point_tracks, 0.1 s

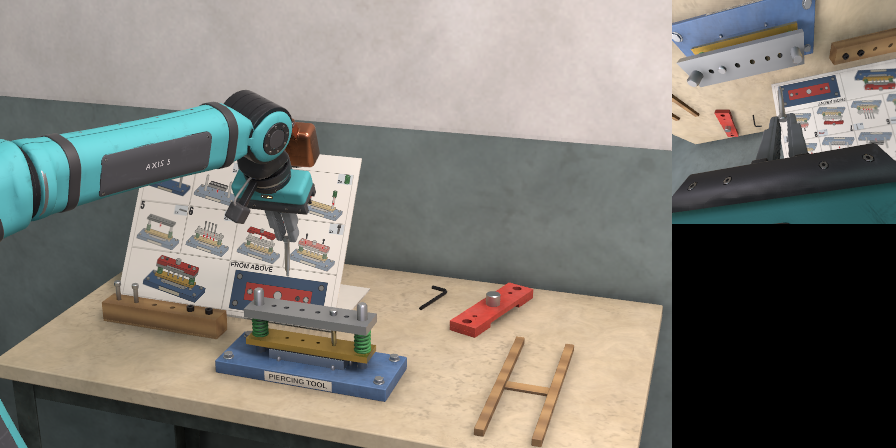R -76 12 1582, 17 65 74, -95 -10 30, 11. Camera 776, -1 -94 -35
0: (269.1, 177.3, 1.493)
1: (295.1, 232.0, 1.577)
2: (276.4, 229.8, 1.586)

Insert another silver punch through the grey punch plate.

0: (293.5, 193.1, 1.458)
1: (316.6, 248.2, 1.543)
2: (304.1, 246.7, 1.549)
